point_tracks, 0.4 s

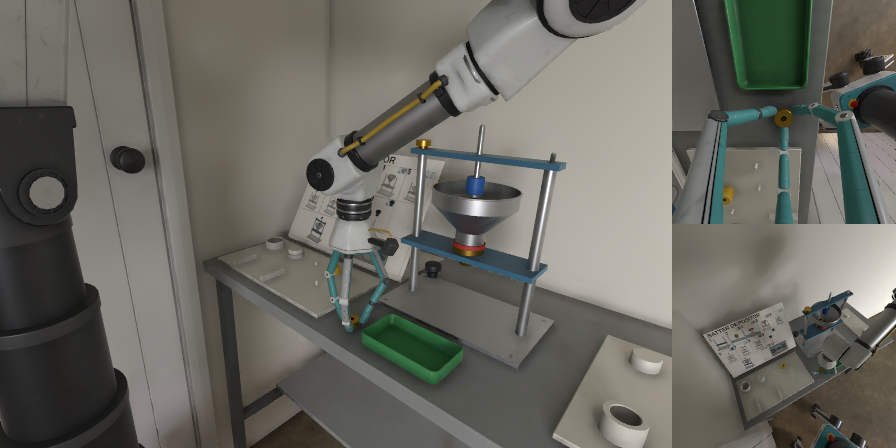R 30 179 709, 0 95 32, -97 8 -23, 27, tips 0 -19 199, 17 9 199, -18 10 199. Base. Camera 402, 0 -95 -32
0: (352.1, 259.7, 0.671)
1: (363.1, 316.9, 0.715)
2: (339.1, 320.3, 0.704)
3: (0.000, -0.019, 0.199)
4: (0.017, 0.009, 0.199)
5: (-0.018, 0.010, 0.199)
base: (0.000, 0.000, 0.000)

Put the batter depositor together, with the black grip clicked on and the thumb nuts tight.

0: (352.2, 259.1, 0.671)
1: (358.6, 316.9, 0.713)
2: (343.9, 319.0, 0.706)
3: (0.000, 0.000, 0.193)
4: (-0.008, -0.005, 0.189)
5: (0.006, -0.004, 0.190)
